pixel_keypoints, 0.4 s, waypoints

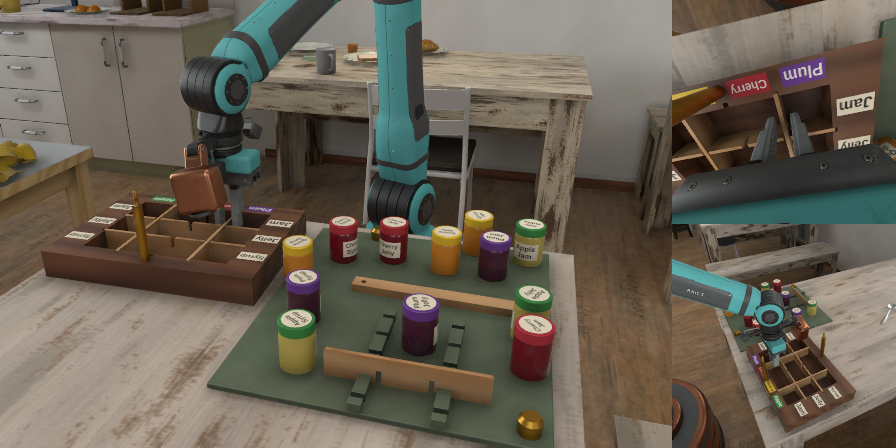R -179 -6 1029, 1 91 42, 96 10 -24, 20. Camera 467, -1 -91 -42

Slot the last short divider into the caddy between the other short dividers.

R385330460379439462405442460
